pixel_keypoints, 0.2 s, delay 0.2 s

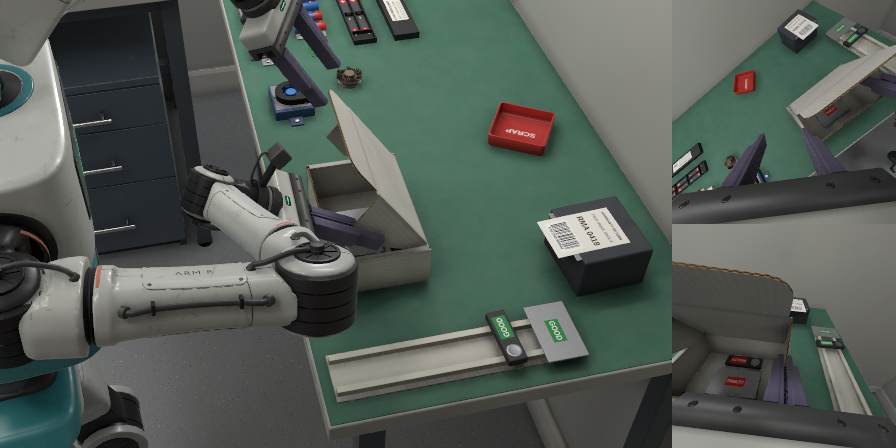R 53 20 1332, 85 23 47, 19 71 -68, 2. L -18 -219 1415, 50 56 66, -26 83 -50, 66. Base. Camera 1061, 0 -70 -71

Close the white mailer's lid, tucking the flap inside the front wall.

R463490500534513499536525501 L463172486483291495517232480 B500500500
